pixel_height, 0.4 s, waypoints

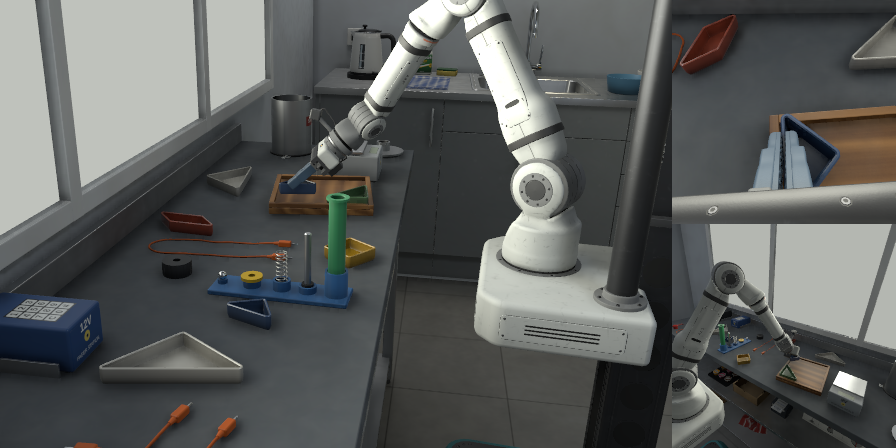R -88 472 1564, -74 67 0, 0 0 100, 3. Base. Camera 546, 1 34 94, 100 -2 0

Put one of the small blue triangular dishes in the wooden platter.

R293190054500500500497 B500500500
